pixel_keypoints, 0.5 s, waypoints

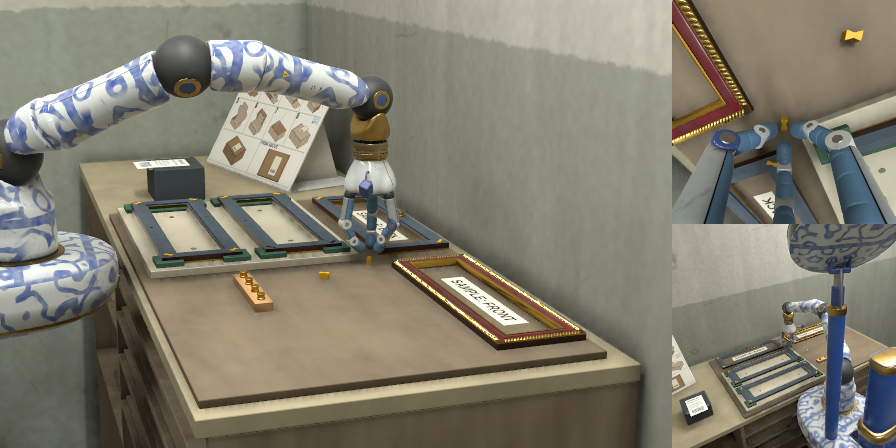R 58 33 1926, 0 97 24, -81 -14 57, 17, tips 0 -17 147, 15 8 147, -14 8 147. Base. Camera 554, 0 -97 -25

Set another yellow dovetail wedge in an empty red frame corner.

R532440502543544503521539502t500500500i499500500m500500500 B500500500
